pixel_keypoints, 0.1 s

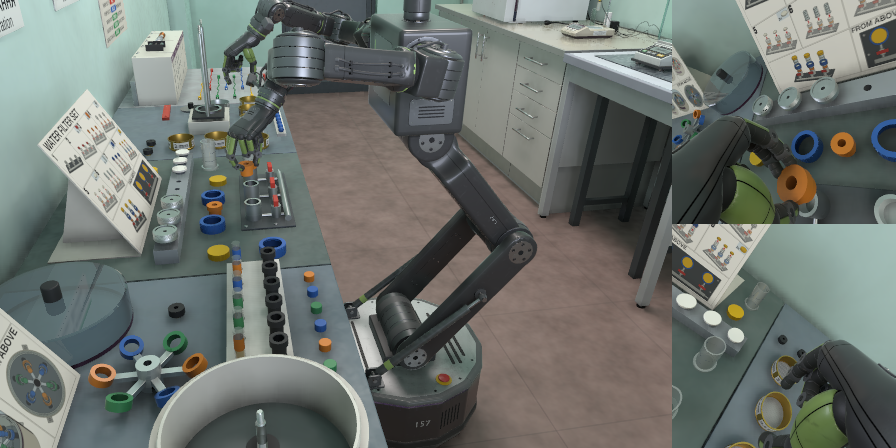R -286 -429 1641, -1 88 47, -99 7 -15, 31, tips 15 15 124, 15 79 126, 6 44 74, -10 40 66, -21 39 59. L -213 -145 1312, -1 89 45, 74 -30 60, 26, tips 9 -26 123, 24 -68 126, 7 -66 124, -10 -43 56, -22 -42 51. Base. Camera 1409, 1 -88 -47

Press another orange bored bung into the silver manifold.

R401221500410283499397284500t500500500m500500500r500500500l500500499 L411353495420424491408428502t512461484i496524491m499516493r500500500l500500500 B500500500
